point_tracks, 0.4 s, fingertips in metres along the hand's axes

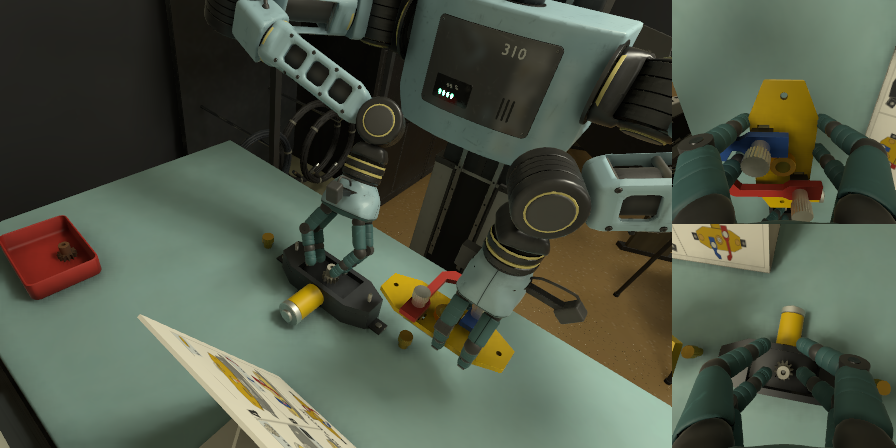R -11 58 645, -35 92 19, -86 -39 33, 26, tips 19 -21 131, 19 21 131, -19 22 131, -19 -22 131. L 168 137 538, -14 76 64, -64 42 -64, 63, tips 19 39 131, 19 -40 131, -19 -41 131, -19 39 131. Base. Camera 524, 12 -78 -62
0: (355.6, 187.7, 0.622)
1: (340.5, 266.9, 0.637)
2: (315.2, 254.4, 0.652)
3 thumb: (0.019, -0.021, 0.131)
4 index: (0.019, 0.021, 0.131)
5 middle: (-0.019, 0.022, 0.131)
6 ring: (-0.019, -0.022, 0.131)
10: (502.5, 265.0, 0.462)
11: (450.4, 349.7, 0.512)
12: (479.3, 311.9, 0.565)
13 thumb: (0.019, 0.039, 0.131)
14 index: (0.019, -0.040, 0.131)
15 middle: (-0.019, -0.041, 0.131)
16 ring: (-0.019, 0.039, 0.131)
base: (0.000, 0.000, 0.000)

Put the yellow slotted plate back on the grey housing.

0: (328.6, 161.6, 0.613)
1: (311.5, 240.0, 0.643)
2: (290.5, 223.8, 0.667)
3 thumb: (0.019, -0.023, 0.131)
4 index: (0.019, 0.023, 0.131)
5 middle: (-0.019, 0.024, 0.131)
6 ring: (-0.019, -0.024, 0.130)
10: (492.7, 259.0, 0.466)
11: (444.8, 339.7, 0.521)
12: (469.0, 309.5, 0.564)
13 thumb: (0.019, 0.013, 0.126)
14 index: (0.019, 0.001, 0.118)
15 middle: (-0.019, 0.001, 0.118)
16 ring: (-0.019, 0.000, 0.118)
